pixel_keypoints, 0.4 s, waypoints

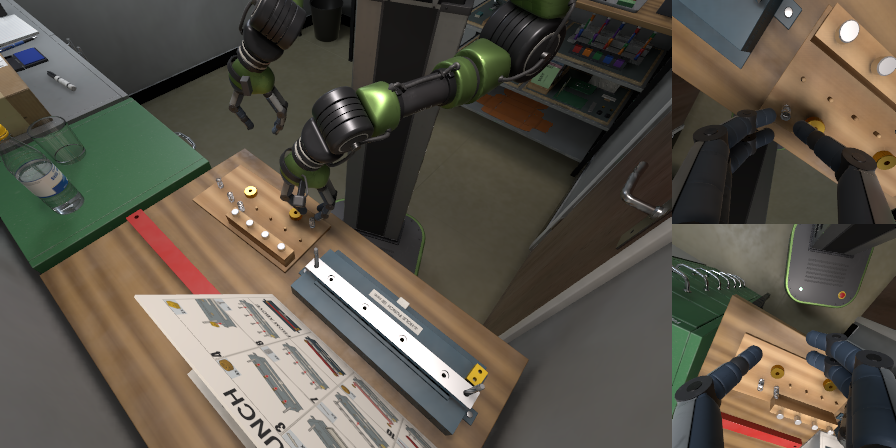R -167 -228 742, 1 58 82, 99 8 -7, 44, tips 0 -31 145, 12 30 147, -12 30 147. L -52 -30 676, 4 58 81, -99 -11 12, 17, tips 0 18 145, 12 -16 146, -12 -17 146. Base. Camera 604, 2 -58 -82

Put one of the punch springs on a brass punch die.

R413264582410332576436339568t500500500i500500500m500501500 L467415503466476502481478503t500500500i500500500m500500500 B500500500
